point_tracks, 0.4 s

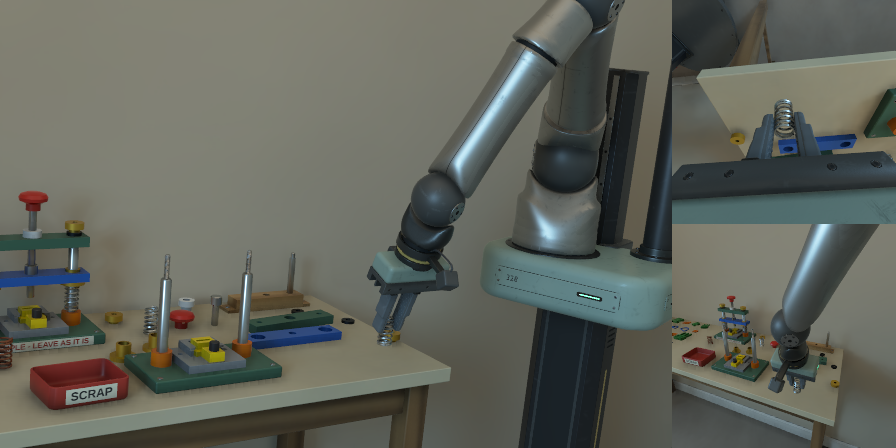R 81 150 1487, -29 83 48, -83 2 -55, 23. Base. Camera 1304, 9 -98 -19
0: (413.3, 257.4, 1.430)
1: (398.6, 319.9, 1.499)
2: (376.3, 322.1, 1.475)
base: (0.000, 0.000, 0.000)

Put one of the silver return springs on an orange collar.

0: (370.7, 212.6, 1.406)
1: (355.0, 278.2, 1.473)
2: (336.9, 279.4, 1.455)
